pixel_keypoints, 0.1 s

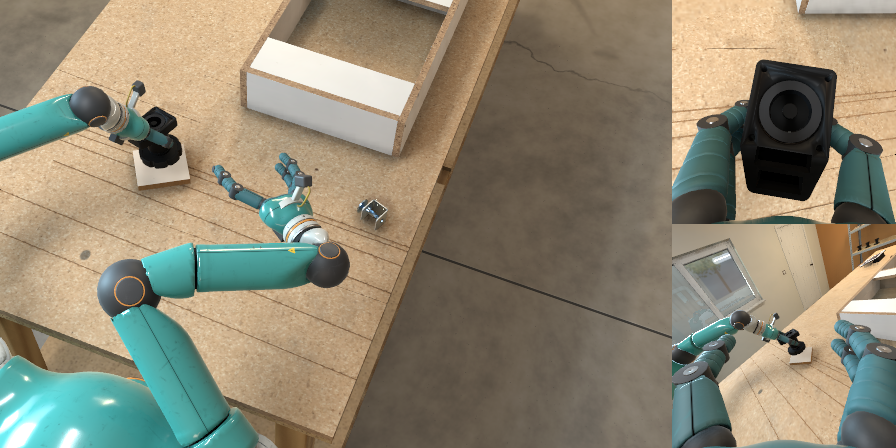R -139 -92 1566, -53 -66 53, 78 -14 61, 110, tips 0 -64 146, 12 63 147, -12 62 147. L -365 -176 1877, 30 14 94, 86 40 -33, 38, tips 0 33 145, 12 -22 146, -12 -23 147. Camera 1569, 7 -58 -81

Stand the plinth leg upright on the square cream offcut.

R453487500383422499449411501t500499500i500501500m500500500 L290366511326386514310373510t500470490i500525490m500527489
